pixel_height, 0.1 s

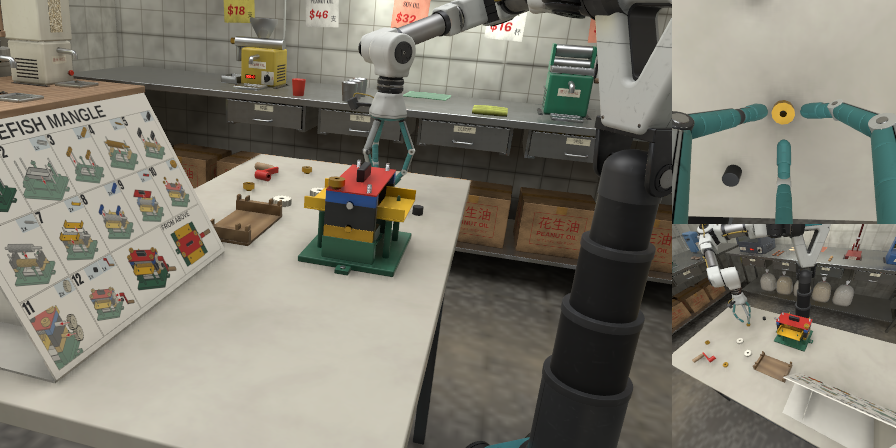R 130 364 1347, 0 100 0, 69 0 73, 39, tips 0 -26 200, 23 13 200, -22 13 200. Base. Camera 413, 2 34 94, 100 -6 0

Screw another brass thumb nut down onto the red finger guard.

R381185033500490500501t500500500i500501500m500500500 B500500500
